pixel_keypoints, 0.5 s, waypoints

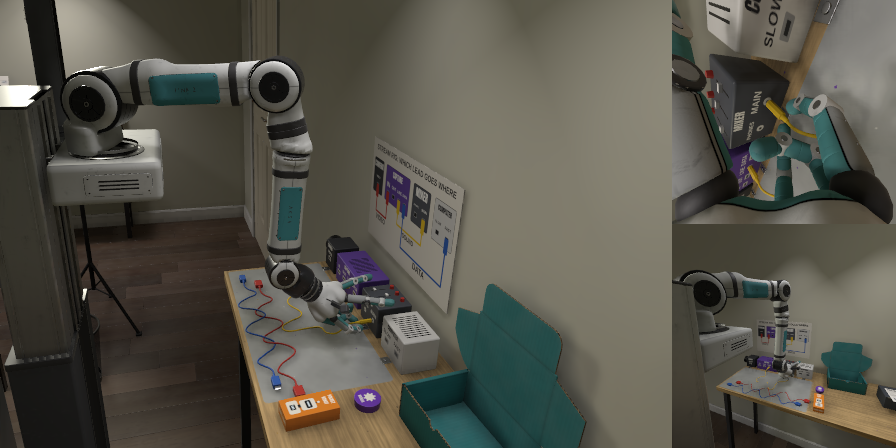R 52 241 1294, 69 55 47, -71 38 59, 93, tips 0 -124 124, 18 -6 146, -12 -17 93, -11 15 147, -112 -36 130. Base. Camera 745, 5 -93 -37

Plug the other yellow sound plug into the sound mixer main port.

R486609500536635502505651498t500499500i477507487m500500500r514480486l500500500 B500500500
